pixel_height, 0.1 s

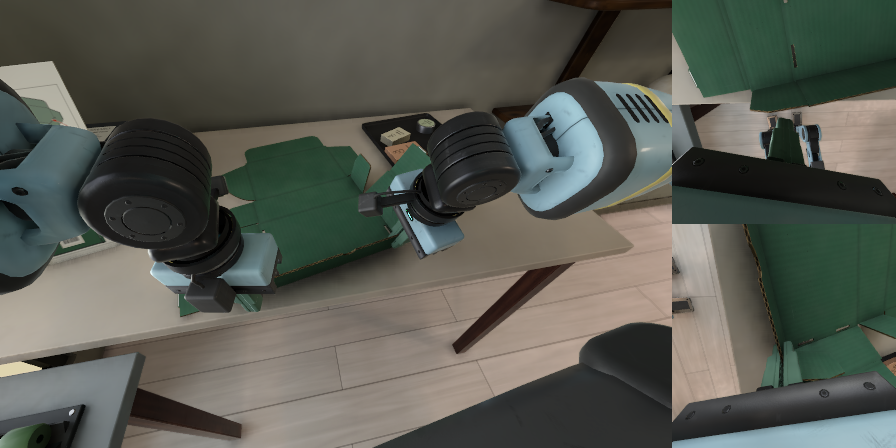R 105 348 279, -13 95 29, -36 -32 88, 2. L -112 327 155, 8 100 5, 100 -8 -4, 0. Base. Head -17 48. Camera 395, 0 74 67, 100 0 0

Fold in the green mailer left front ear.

R397238046500500499498 L240309047491465493501 B500500500 E500499
